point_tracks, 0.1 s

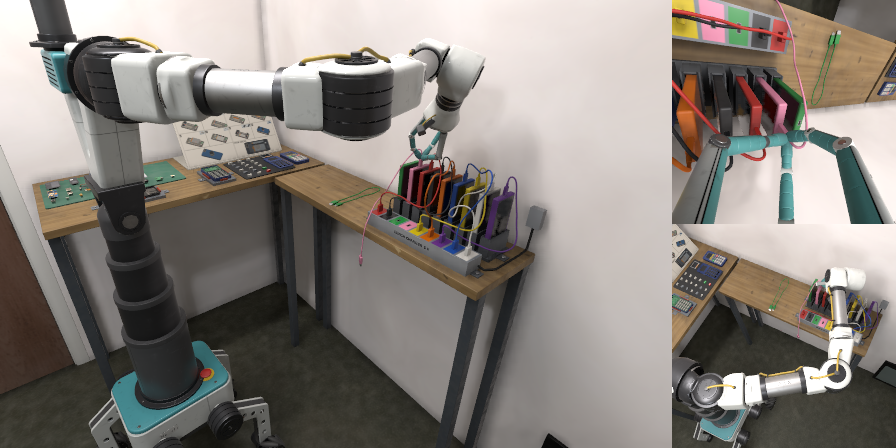R 238 -183 1034, -7 45 89, -23 -87 43, 0, tips 0 -1 195, 5 6 200, -2 5 200. Base. Camera 1358, 0 -88 -47
0: (435.7, 126.2, 0.927)
1: (423.7, 159.0, 1.030)
2: (421.2, 153.1, 1.038)
3: (0.000, -0.001, 0.195)
4: (0.005, 0.006, 0.200)
5: (-0.002, 0.005, 0.200)
base: (0.000, 0.000, 0.000)

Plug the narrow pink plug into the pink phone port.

0: (435.7, 127.2, 0.931)
1: (425.5, 165.1, 1.025)
2: (419.2, 150.1, 1.048)
3: (0.000, 0.010, 0.191)
4: (-0.025, -0.014, 0.185)
5: (0.024, -0.014, 0.185)
